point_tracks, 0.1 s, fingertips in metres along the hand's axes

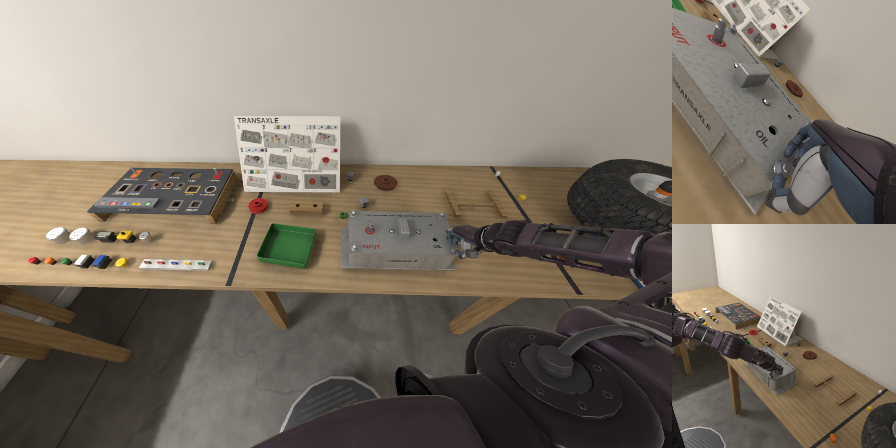R 352 74 673, 0 64 76, -20 -75 63, 14, tips 14 21 90, 15 58 92, 5 37 62, -8 34 55, -18 32 49. Base. Head -20 50. Camera 668, 0 -64 -77
0: (470.6, 221.7, 0.581)
1: (455.3, 252.3, 0.662)
2: (449.3, 243.0, 0.684)
3 thumb: (0.014, 0.021, 0.090)
4 index: (0.015, 0.058, 0.092)
5 middle: (0.005, 0.037, 0.062)
6 ring: (-0.008, 0.034, 0.055)
7 little: (-0.018, 0.032, 0.049)
base: (0.000, 0.000, 0.000)
head: (-0.349, 0.873)

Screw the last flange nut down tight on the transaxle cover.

0: (469.1, 225.8, 0.573)
1: (453.9, 256.4, 0.654)
2: (447.7, 246.7, 0.675)
